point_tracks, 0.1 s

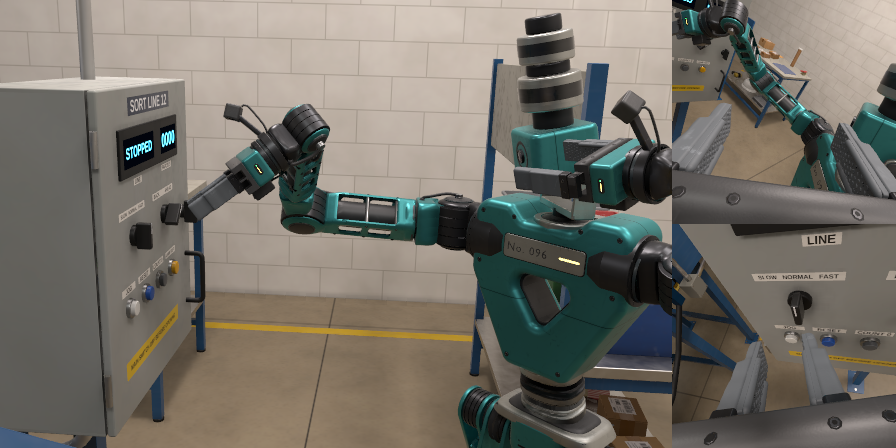R -214 -27 1056, -80 60 -9, -24 -19 95, 34. L 282 -79 895, -58 -15 80, 77 -40 49, 94. Camera 1527, 3 -97 -25
0: (259.9, 160.3, 1.066)
1: (198.8, 208.6, 1.030)
2: (197.0, 203.0, 1.082)
10: (633.4, 171.0, 0.799)
11: (574.4, 148.3, 0.923)
12: (520.9, 179.0, 0.867)

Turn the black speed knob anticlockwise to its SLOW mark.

0: (250.7, 164.0, 1.036)
1: (184.4, 211.3, 1.022)
2: (191.2, 204.6, 1.075)
10: (633.3, 171.0, 0.799)
11: (574.3, 148.3, 0.923)
12: (520.8, 178.9, 0.867)
